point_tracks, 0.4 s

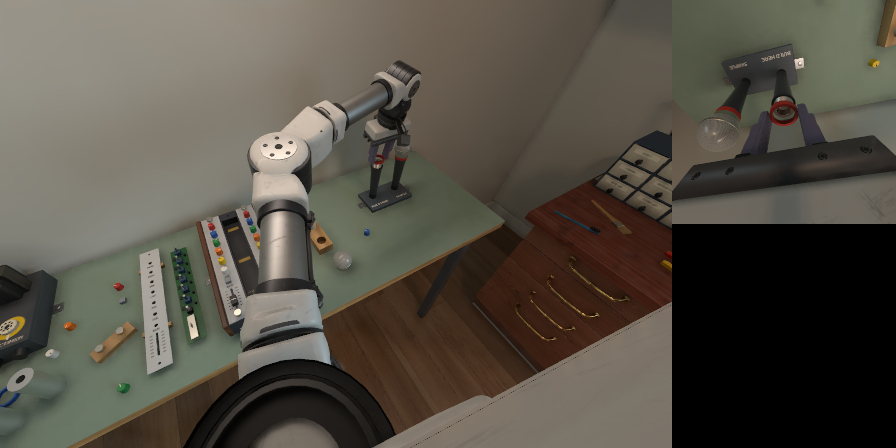R 123 -195 776, -9 52 85, -88 36 -32, 38. Camera 1427, 0 -66 -75
0: (388.5, 120.5, 0.674)
1: (385.8, 152.7, 0.785)
2: (369.3, 158.4, 0.767)

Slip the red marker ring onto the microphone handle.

0: (387.1, 127.2, 0.688)
1: (384.2, 158.1, 0.798)
2: (369.1, 163.4, 0.781)
